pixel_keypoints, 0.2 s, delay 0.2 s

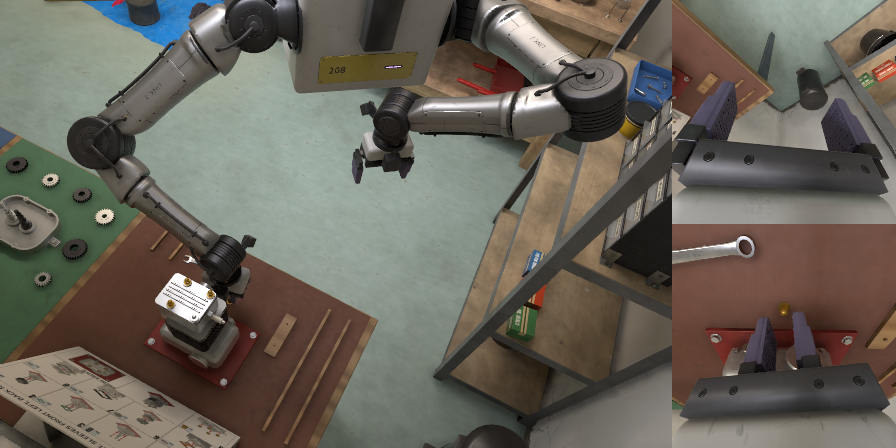R -254 162 1187, -11 53 84, 96 27 -4, 22. L 95 -115 1095, -12 53 84, 97 -12 21, 94. Base. Camera 1164, 12 -53 -84

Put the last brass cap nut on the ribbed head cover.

R390572512385602511401609511 L554364500 B500500500
